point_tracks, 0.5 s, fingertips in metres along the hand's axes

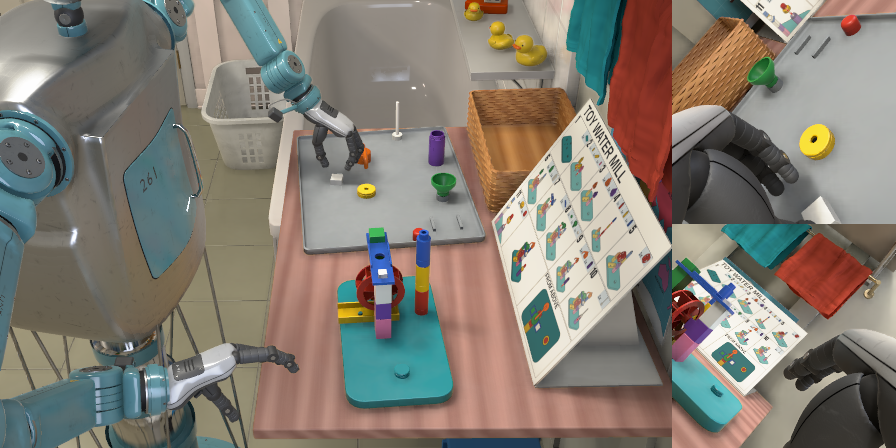R -107 230 1103, 67 47 58, 69 -69 -24, 96, tips 15 -12 123, 21 106 124, 4 106 125. L 2 -130 1660, 4 81 59, -99 -7 16, 34, tips 15 -22 124, 21 -71 126, 4 -71 125. Base. Camera 930, -4 -81 -59
0: (192.5, 355.3, 1.034)
1: (231.5, 413.3, 1.117)
2: (286.6, 360.5, 1.089)
3 thumb: (0.015, -0.012, 0.123)
4 index: (0.021, 0.106, 0.124)
5 middle: (0.004, 0.106, 0.125)
10: (333.7, 110.6, 1.589)
11: (323.5, 160.6, 1.664)
12: (348.6, 162.0, 1.656)
13 thumb: (0.015, -0.022, 0.124)
14 index: (0.021, -0.071, 0.126)
15 middle: (0.004, -0.071, 0.125)
base: (0.000, 0.000, 0.000)

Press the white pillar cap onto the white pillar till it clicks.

10: (334.2, 125.8, 1.609)
11: (324.0, 174.6, 1.684)
12: (348.9, 176.0, 1.676)
13 thumb: (0.015, -0.023, 0.125)
